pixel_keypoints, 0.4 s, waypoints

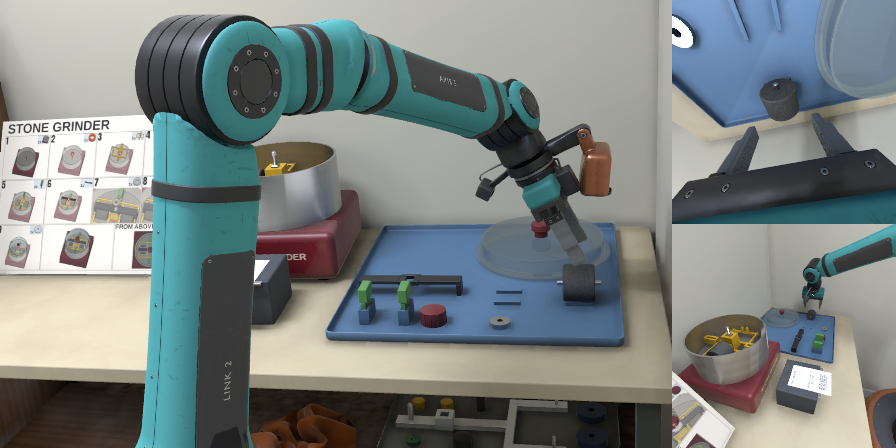R 355 31 1329, 52 83 18, 25 -35 90, 74. Camera 1369, -11 -93 -34

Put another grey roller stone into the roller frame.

R699478514739597514739560513
